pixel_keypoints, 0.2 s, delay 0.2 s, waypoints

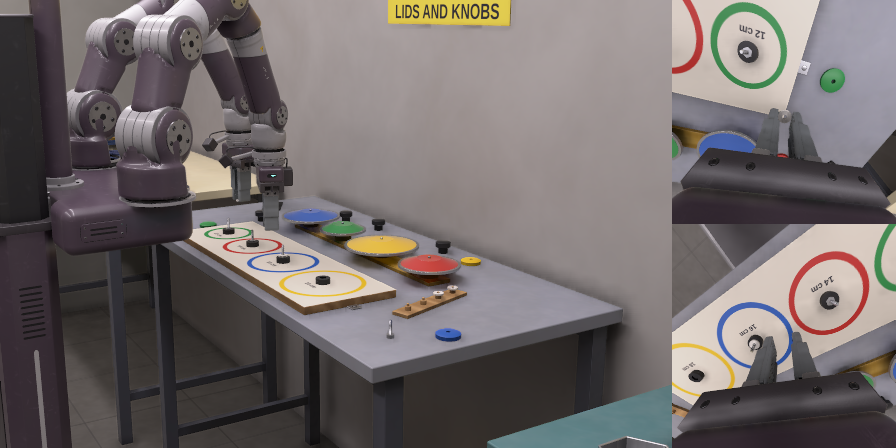R -134 -3 1827, 0 97 25, -16 -24 96, 24. L -225 -68 2100, 1 97 24, -57 -19 80, 18. Base. Camera 512, -1 -97 -24

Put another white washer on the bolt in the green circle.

R455422451457516450455509452 L402383492399457490406460493 B500500500
